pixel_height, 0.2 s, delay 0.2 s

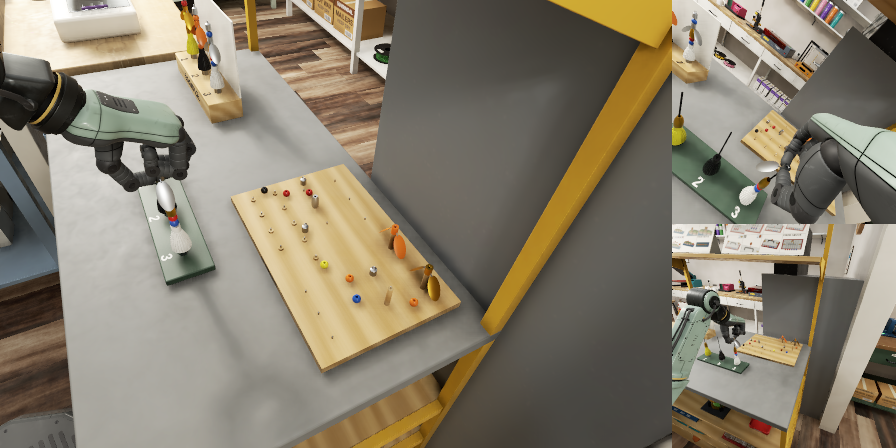R -223 399 459, 6 100 4, 84 -7 53, 0, tips 23 41 128, 25 66 131, 8 54 76, -14 52 68. Base. Camera 570, 4 72 70, 100 -6 0

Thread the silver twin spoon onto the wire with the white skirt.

R165189154500500500499t500504498i501495497m500499501r500500500 B500500500
